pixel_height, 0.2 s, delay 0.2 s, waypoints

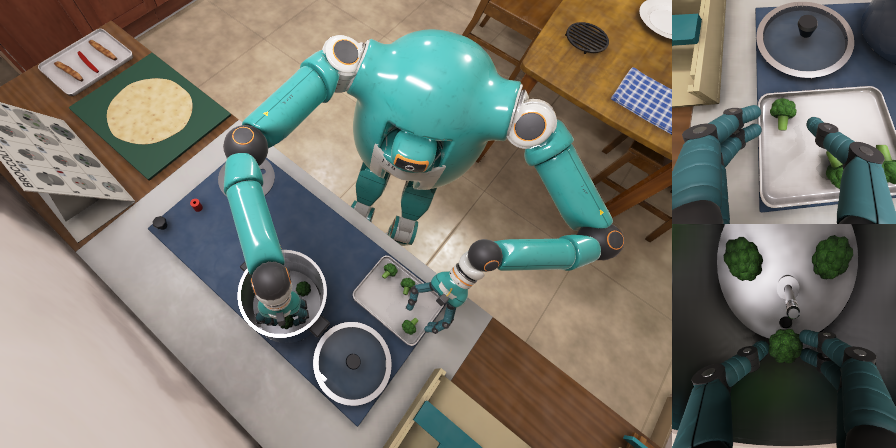R -86 906 138, 3 99 -15, 98 0 20, 33, tips 0 -25 145, 12 25 146, -12 26 146. L 258 946 156, -46 77 -44, -68 2 74, 50, tips 0 34 146, 12 -33 147, -12 -33 146. Base. Camera 1028, 4 92 40, 100 -4 0

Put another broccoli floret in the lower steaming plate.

R285318093500498500485t500508497i500495498m500494498 L420315082501501500501t500500500i500499500m500500500 B499500500
